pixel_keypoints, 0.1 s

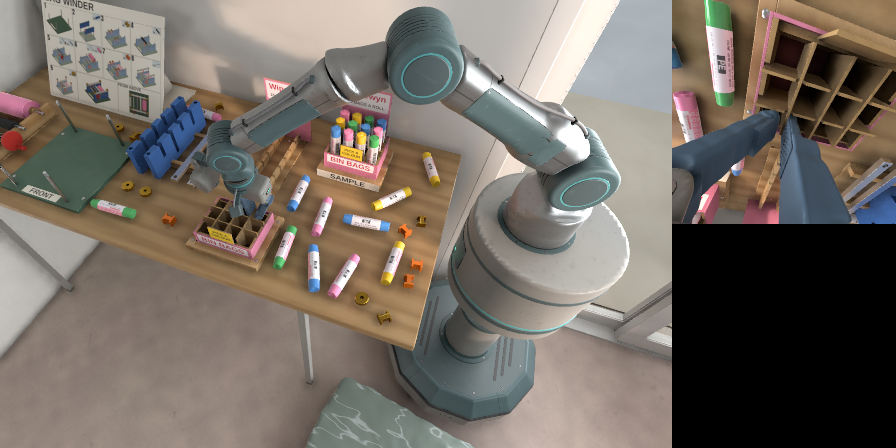R -198 -31 970, 1 45 89, -94 -30 16, 8. Base. Camera 827, 2 -59 -80

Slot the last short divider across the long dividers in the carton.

R407438497424481497410475498
